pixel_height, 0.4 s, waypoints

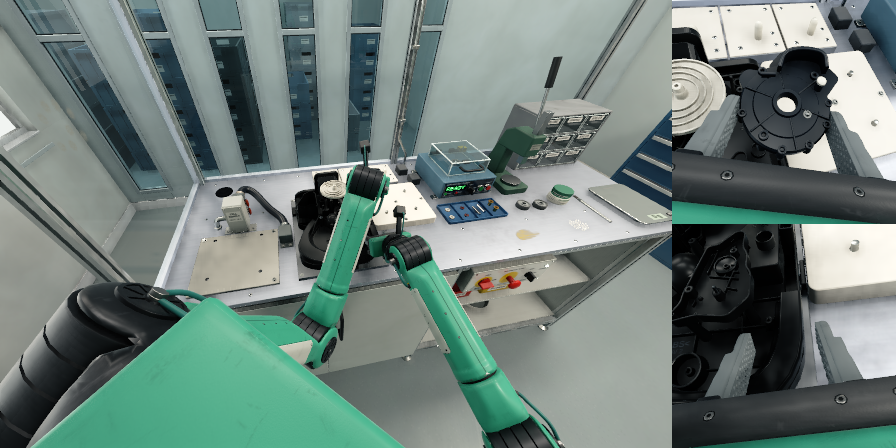R 120 550 523, -22 56 80, 97 1 26, 54. L 99 435 634, 15 57 81, 98 0 -18, 75. Camera 593, 0 69 73, 100 0 0

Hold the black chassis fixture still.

R374236041500500500447 L360182157500500500491
